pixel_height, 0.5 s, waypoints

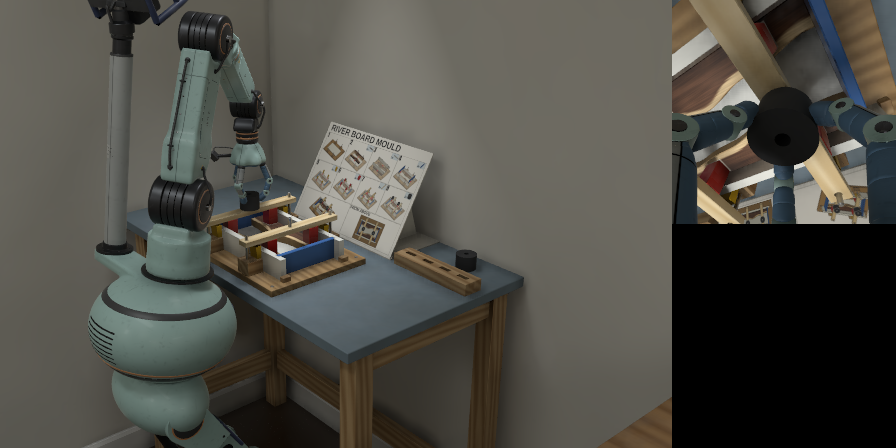R -236 792 2170, -1 100 -8, 35 7 94, 44, tips 0 -30 145, 25 15 146, -27 15 146. Base. Camera 931, 0 37 93, 100 0 0

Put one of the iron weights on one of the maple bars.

R248191152500500500519t500486500i513507500m489507500 B500500500
